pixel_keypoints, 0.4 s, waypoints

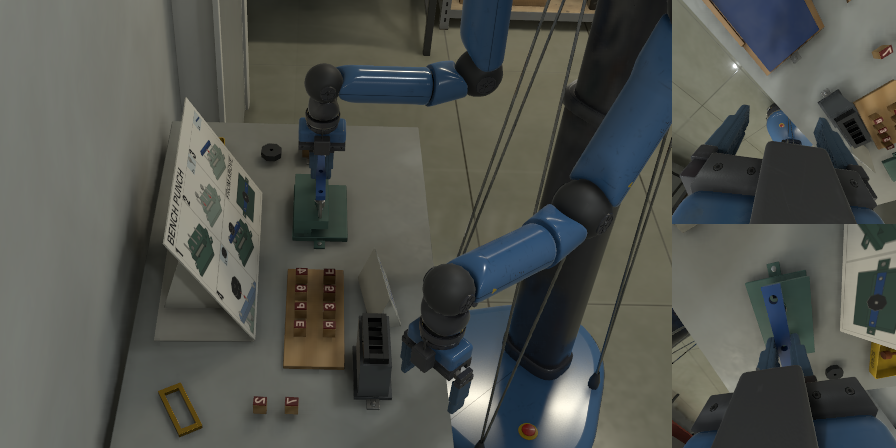R -32 -112 1994, -4 72 69, -100 -3 -3, 20. L 154 255 1521, -4 72 69, -66 -54 52, 94. Base. Camera 1430, 4 -72 -69

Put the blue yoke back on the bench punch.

R486356503489424502479423503 L603664500 B500500500
